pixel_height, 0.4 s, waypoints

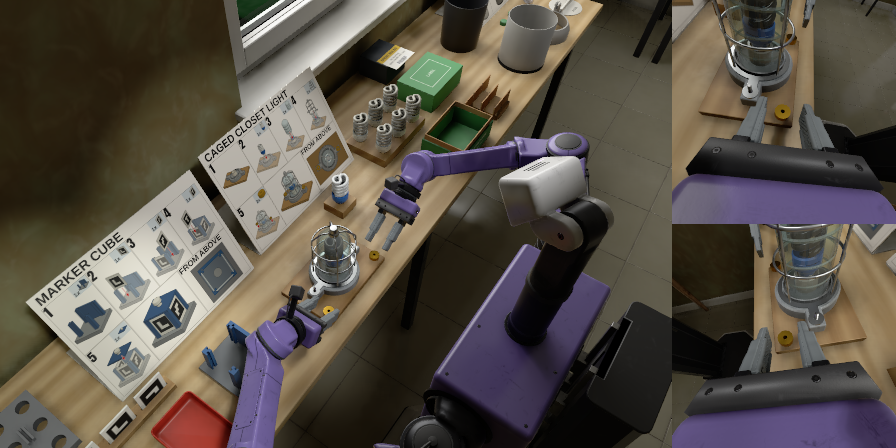R 98 1089 818, -50 54 -68, -81 0 59, 38. L -34 1094 630, 48 55 69, 82 0 -57, 47. Base. Camera 1153, 0 78 63, 100 1 0

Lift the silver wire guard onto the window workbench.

R367218158502526498500 L312296107498494501528 B500500500
